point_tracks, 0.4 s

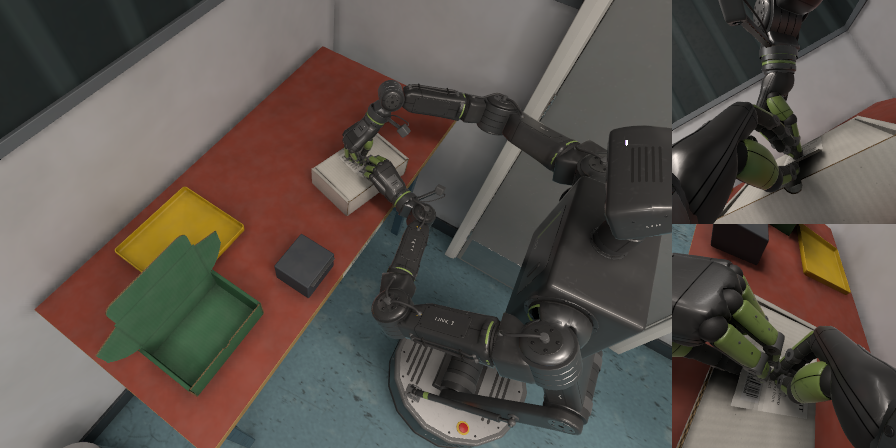R 69 -189 1279, 5 48 88, -89 42 -18, 0, tips 14 45 123, 24 46 124, 5 48 124, -10 43 56, -22 42 51. L 104 -163 1250, -48 -29 82, 37 78 50, 21, tips 15 -27 124, 24 -62 125, 6 -62 125, -10 -40 66, -22 -40 59. Base. Camera 1969, 3 -51 -86
0: (357.9, 132.8, 1.174)
1: (361.0, 158.2, 1.281)
2: (355.1, 160.9, 1.277)
3: (0.014, 0.045, 0.123)
4: (0.024, 0.046, 0.124)
5: (0.005, 0.048, 0.124)
6: (-0.010, 0.043, 0.056)
7: (-0.022, 0.042, 0.051)
10: (395.4, 175.3, 1.151)
11: (372.9, 172.8, 1.260)
12: (368.3, 161.0, 1.240)
13: (0.015, -0.027, 0.124)
14: (0.024, -0.062, 0.125)
15: (0.006, -0.062, 0.125)
16: (-0.010, -0.040, 0.066)
17: (-0.022, -0.040, 0.059)
base: (0.000, 0.000, 0.000)

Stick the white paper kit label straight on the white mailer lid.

0: (357.7, 134.7, 1.184)
1: (361.1, 159.4, 1.291)
2: (355.2, 162.2, 1.287)
3: (0.018, 0.068, 0.111)
4: (0.020, 0.037, 0.120)
5: (0.005, 0.038, 0.118)
6: (-0.010, 0.044, 0.055)
7: (-0.021, 0.042, 0.050)
10: (397.2, 176.2, 1.149)
11: (375.2, 175.1, 1.260)
12: (369.6, 161.1, 1.237)
13: (0.014, -0.019, 0.126)
17: (-0.021, -0.039, 0.059)
